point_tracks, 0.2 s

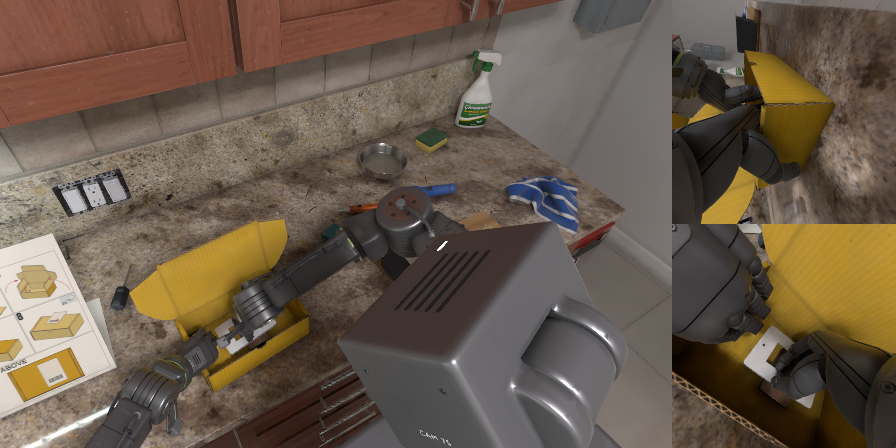R -187 234 920, 8 77 63, -59 -47 65, 7, tips 14 31 104, 18 50 105, 4 51 105, -10 52 102, -24 47 92. L -282 264 877, -43 15 89, -79 42 -46, 28, tips 12 -18 104, 18 -60 105, 3 -59 105, -11 -60 102, -23 -61 92. Base. Camera 868, 4 -69 -73
0: (233.9, 296.0, 0.844)
1: (249.7, 338.0, 0.911)
2: (243.8, 329.9, 0.929)
3: (0.014, 0.031, 0.104)
4: (0.018, 0.050, 0.105)
5: (0.004, 0.051, 0.105)
6: (-0.010, 0.052, 0.102)
7: (-0.024, 0.047, 0.092)
10: (204.8, 361.8, 0.770)
11: (183.5, 360.8, 0.866)
12: (205.9, 347.5, 0.888)
13: (0.012, -0.018, 0.104)
14: (0.018, -0.060, 0.105)
15: (0.003, -0.059, 0.105)
16: (-0.011, -0.060, 0.102)
17: (-0.023, -0.061, 0.092)
base: (0.000, 0.000, 0.000)

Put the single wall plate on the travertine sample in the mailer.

0: (234.8, 298.3, 0.850)
1: (249.7, 338.9, 0.919)
2: (245.2, 332.7, 0.932)
3: (0.016, 0.042, 0.100)
4: (0.017, 0.045, 0.103)
5: (0.004, 0.048, 0.104)
6: (-0.011, 0.052, 0.102)
10: (204.7, 361.9, 0.770)
11: (183.3, 360.9, 0.866)
12: (205.9, 347.5, 0.888)
14: (0.019, -0.059, 0.105)
15: (0.003, -0.060, 0.105)
16: (-0.011, -0.059, 0.102)
base: (0.000, 0.000, 0.001)
